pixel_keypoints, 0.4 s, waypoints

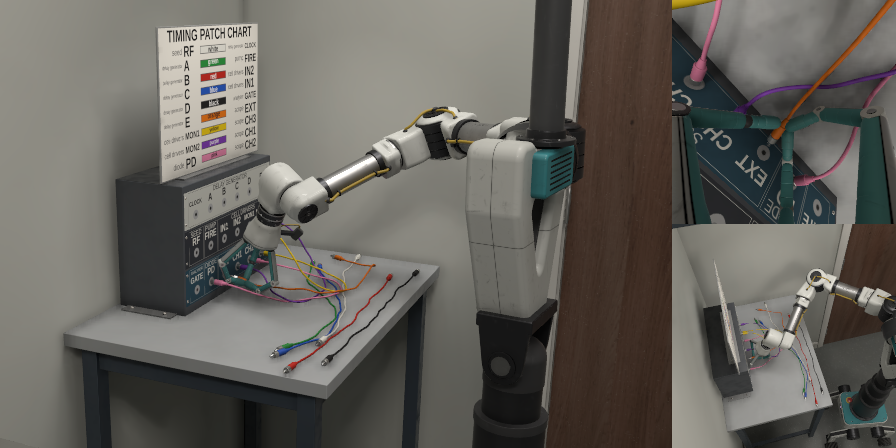R -214 151 1940, -35 80 49, -12 48 -87, 5, tips 0 -11 166, 5 5 165, -4 8 165. Base. Camera 656, 2 -97 -26

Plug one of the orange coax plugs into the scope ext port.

R415534501401594499399600502t500509497i494493495m506491495 B500500500
